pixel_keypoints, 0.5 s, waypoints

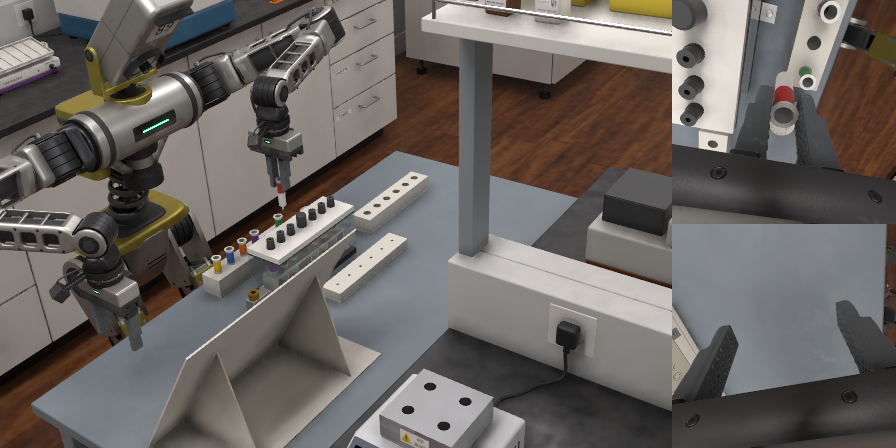R -387 197 1587, 6 86 51, -79 -27 55, 80. L -120 -89 1911, 7 86 51, -80 -26 55, 19. Base. Camera 1071, -7 -86 -51

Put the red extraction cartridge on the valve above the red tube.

R271580500304678499265648501 L481332485480408485492413487 B500500500
